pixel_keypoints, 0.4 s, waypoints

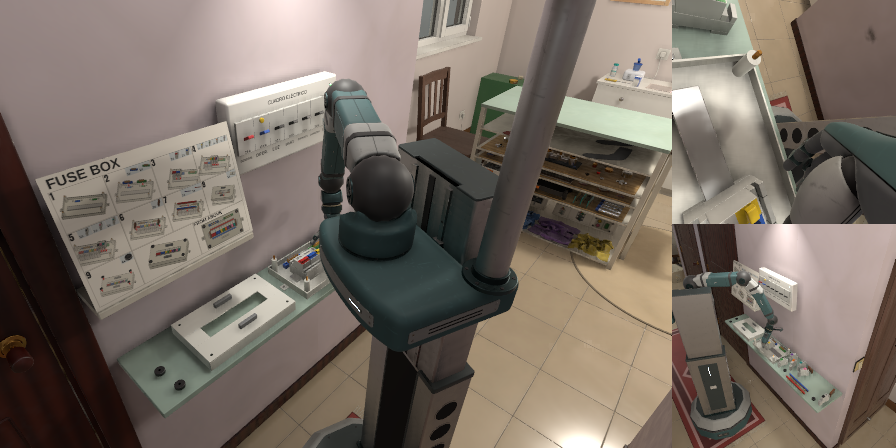R -37 86 1394, -55 75 37, 78 62 -8, 53, tips 15 0 124, 15 93 126, 6 44 74. Base. Camera 936, 3 -83 -56

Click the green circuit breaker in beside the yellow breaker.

R509497498480530497496547499t500503500i500495500m500500500 B500500500
